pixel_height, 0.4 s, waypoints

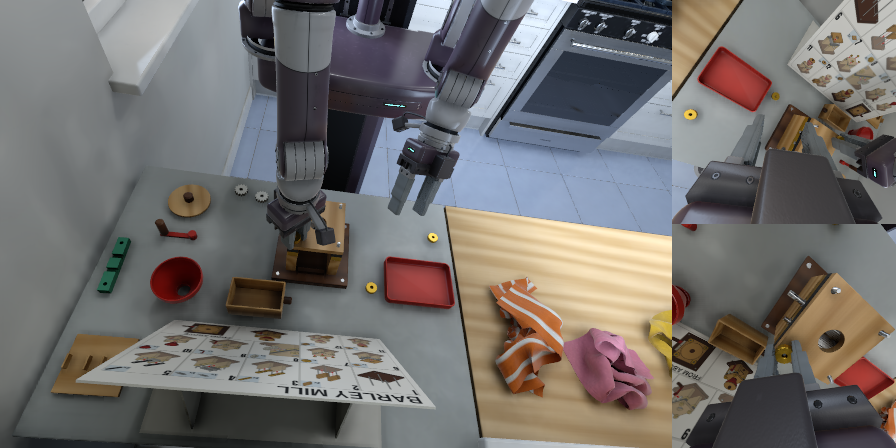R 4 575 346, 0 100 0, 73 0 69, 23. L 213 493 382, -16 86 -48, -90 -32 -29, 55. Base. Camera 716, 12 83 55, 99 -15 0

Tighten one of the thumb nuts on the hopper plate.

R293236143500534500477 L407206223 B500500500
